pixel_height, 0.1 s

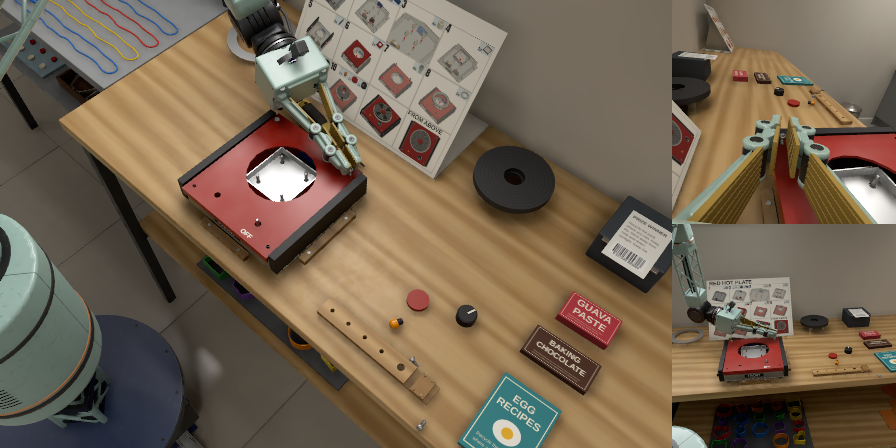R 18 861 704, 52 27 -81, -84 0 -54, 9. Base. Camera 947, 0 84 55, 100 0 0

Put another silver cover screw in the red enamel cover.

R345160080500500500491 B500500500
